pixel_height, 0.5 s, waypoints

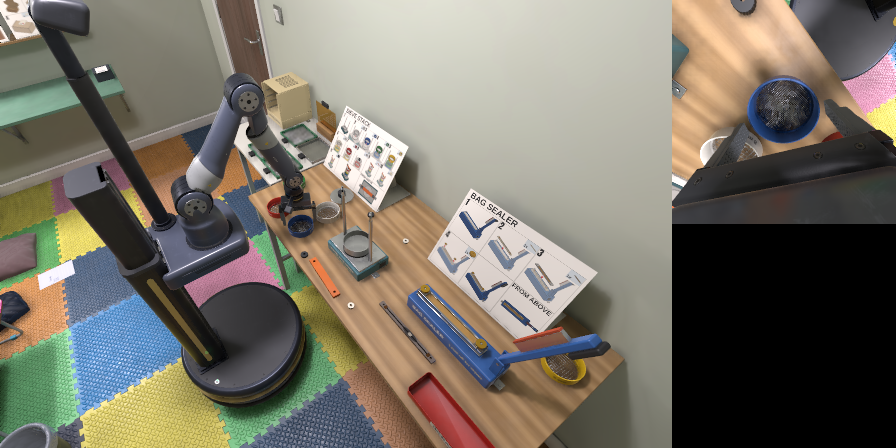R -208 997 987, 0 100 0, -99 0 -12, 110. Base. Camera 1051, -5 72 69, 100 6 0

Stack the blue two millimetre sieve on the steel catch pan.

R300224024500500500500 B500500500
